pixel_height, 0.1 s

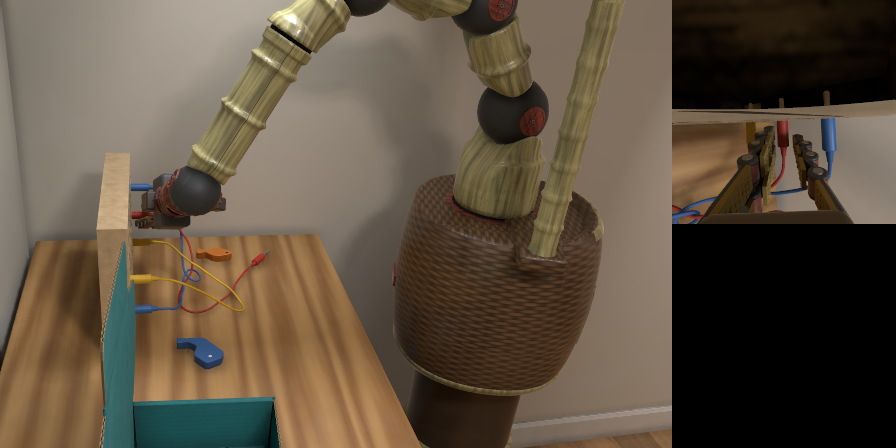R -303 600 1188, -45 54 71, -14 -83 54, 23. Camera 734, 5 44 90, 99 -10 0

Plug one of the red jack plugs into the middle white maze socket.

R148213135500500500505
